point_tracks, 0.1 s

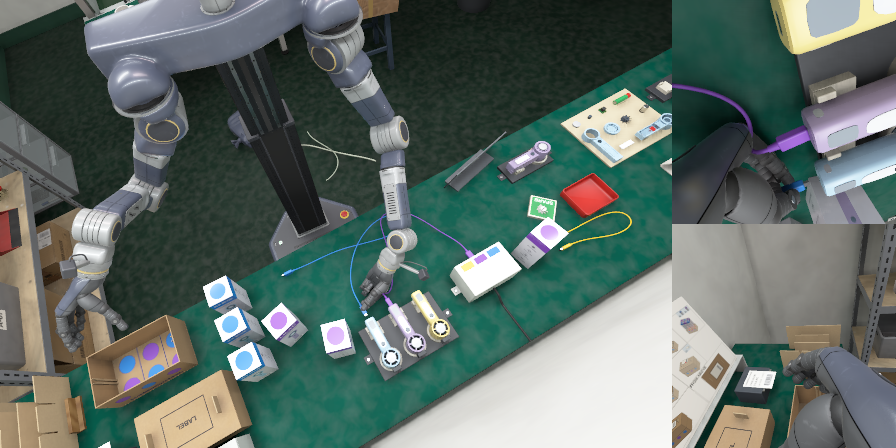R -508 237 756, 34 88 32, -92 38 -6, 93, tips 15 -7 124, 21 101 125, 3 100 125, -13 101 122, -27 98 106. L 86 250 1065, -63 76 -16, -17 -33 -93, 0, tips 16 -37 124, 17 -54 125, 5 -40 110, -10 -41 57, -21 -40 52. Base. Camera 1111, -12 -43 -90
0: (63.4, 287.6, 0.717)
1: (121.8, 323.6, 0.759)
2: (70.9, 344.4, 0.753)
3: (0.015, -0.007, 0.124)
4: (0.021, 0.101, 0.125)
5: (0.003, 0.100, 0.125)
6: (-0.013, 0.101, 0.122)
7: (-0.027, 0.098, 0.106)
10: (387.9, 274.9, 1.084)
11: (363.3, 305.8, 1.055)
12: (364.0, 306.6, 1.074)
13: (0.016, -0.037, 0.124)
14: (0.017, -0.054, 0.125)
15: (0.005, -0.040, 0.110)
16: (-0.010, -0.041, 0.057)
17: (-0.021, -0.040, 0.052)
base: (0.000, 0.000, 0.000)

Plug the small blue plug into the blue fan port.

0: (63.3, 287.6, 0.717)
1: (121.8, 323.7, 0.760)
2: (70.8, 344.5, 0.753)
5: (0.004, 0.101, 0.125)
7: (-0.028, 0.101, 0.104)
10: (389.4, 277.1, 1.080)
11: (364.6, 308.1, 1.052)
12: (365.3, 308.8, 1.071)
13: (0.017, -0.053, 0.118)
14: (0.019, -0.038, 0.118)
15: (0.005, -0.041, 0.112)
16: (-0.010, -0.041, 0.058)
